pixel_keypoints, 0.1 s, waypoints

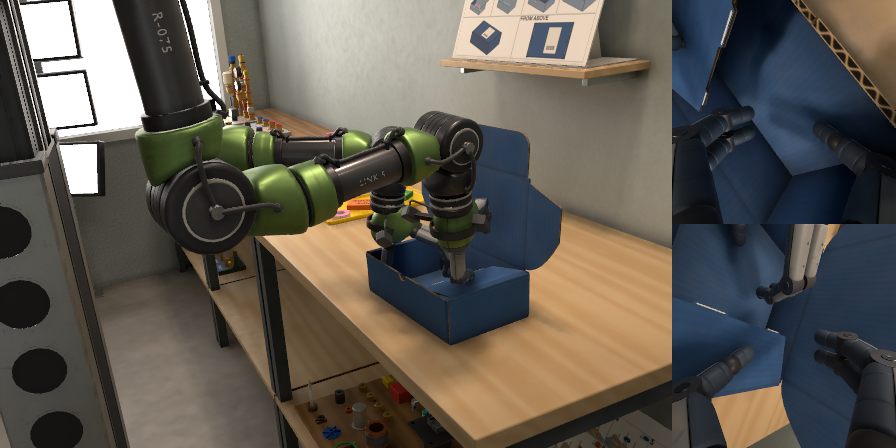R 221 43 1008, 40 40 82, 26 -91 32, 62, tips 0 -40 139, 12 39 140, -12 39 140. L 164 96 1105, 55 83 9, -74 44 51, 61, tips 0 40 139, 12 -39 140, -12 -38 140. Base. Camera 1301, -9 -94 -33

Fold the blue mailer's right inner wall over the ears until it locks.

R603511527632599503655528493t500497500i500499499m500499499 L554507505569606508615571499t500521501i500500500m500500500 B500500500
